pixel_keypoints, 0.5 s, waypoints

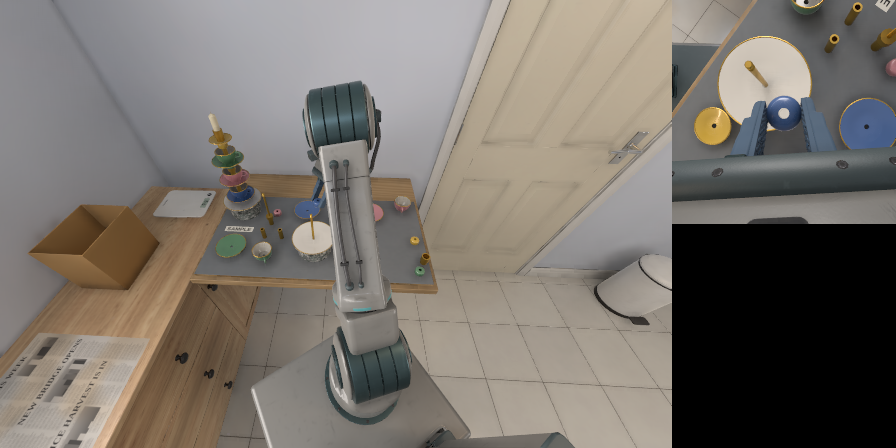R -57 -75 794, -40 81 44, -61 -59 53, 31. Base. Head -31 48. Camera 1554, 0 -67 -74

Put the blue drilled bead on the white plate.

R488421434478480437470469432 B500500500 E501500
